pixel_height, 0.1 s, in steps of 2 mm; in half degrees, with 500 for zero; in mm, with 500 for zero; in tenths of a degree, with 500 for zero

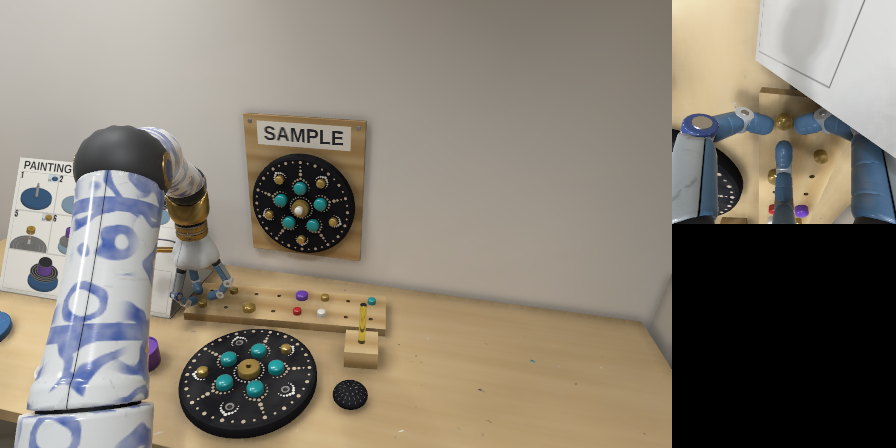R -269 543 748, 0 100 -1, 51 1 86, 24, tips 0 -20 132, 17 10 132, -17 10 132. Base. Camera 1377, 1 44 90, 100 -1 0

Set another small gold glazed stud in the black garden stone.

R201303411500500500501t500500500i499501500m500500500
